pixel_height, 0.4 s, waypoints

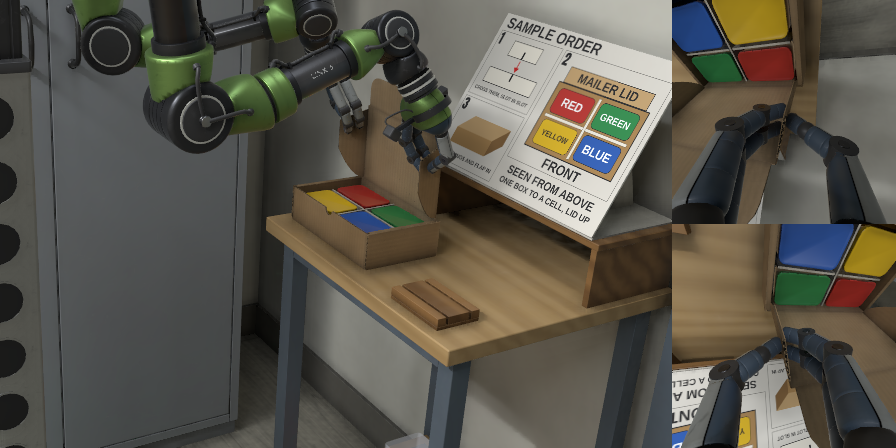R 189 532 1596, 16 90 42, -72 -18 66, 0, tips 0 -9 144, 12 5 145, -12 6 146. L 65 533 1798, 45 89 -4, -28 18 94, 0, tips 0 9 144, 12 -4 145, -12 -6 146. Base. Camera 706, 3 38 93, 100 -7 0

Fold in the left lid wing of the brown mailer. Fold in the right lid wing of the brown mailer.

R409172157522524474500t500519490i500485491m500486493 L338134156515476469500t500482491i500515493m500514493 B500500500
